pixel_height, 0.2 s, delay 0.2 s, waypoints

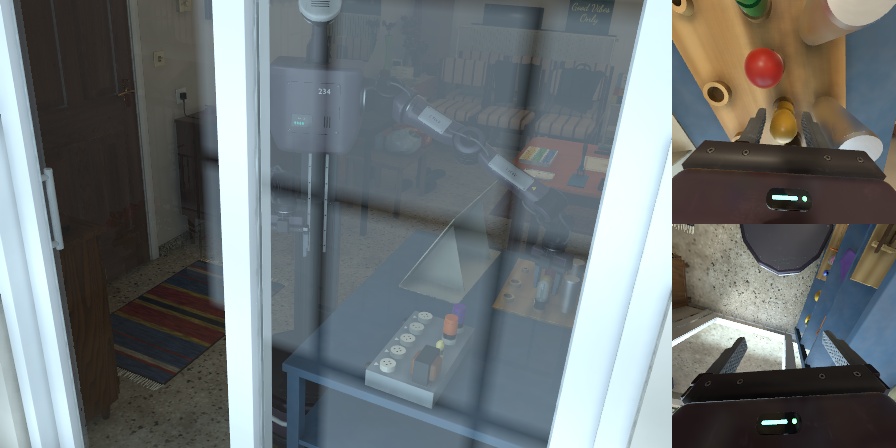R -122 834 1689, 0 100 0, 100 0 -9, 110. L 650 906 1646, 0 100 1, 70 1 -71, 51. Base. Camera 961, 1 40 91, 100 -3 0

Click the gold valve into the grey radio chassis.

R284249127500500500500 L545286054500502500462 B500500500
